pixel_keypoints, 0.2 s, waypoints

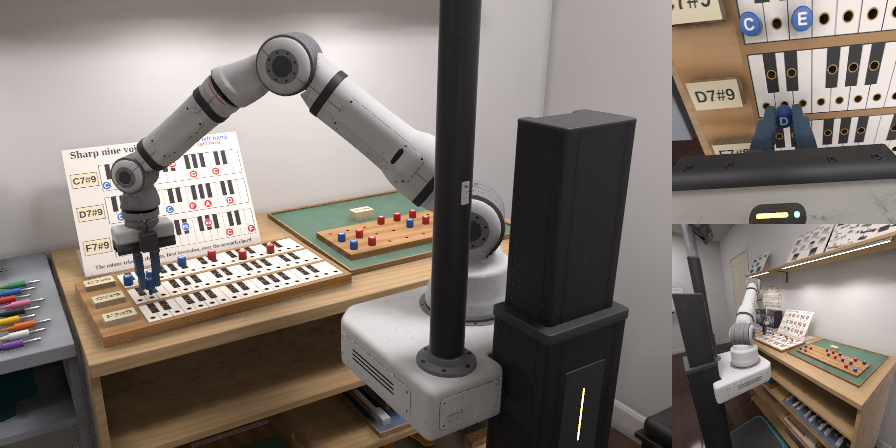R -372 114 1301, 3 95 32, 86 -19 48, 17. Base. Camera 586, -2 -94 -33

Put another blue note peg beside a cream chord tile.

R308501501310588504319584497 B500500500
